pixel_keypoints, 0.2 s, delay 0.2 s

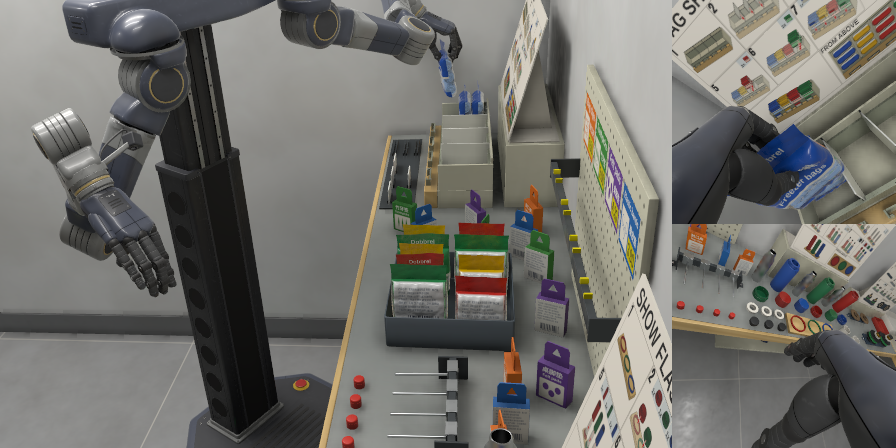R -298 72 1174, 8 88 47, 76 25 -60, 96, tips 15 -12 123, 21 106 124, 4 106 125, -13 107 122, -28 104 102. L 304 -455 2093, 23 86 45, -95 10 28, 8, tips 16 -36 124, 21 -59 125, 4 -59 125, -13 -56 122, -27 -56 109. Base. Camera 1708, -9 -87 -48

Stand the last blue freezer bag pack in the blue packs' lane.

R292465500286552500332584500t500500500 L603212522607274521614273522t500490497i500506498m500501499r500502499l500499500 B500500500
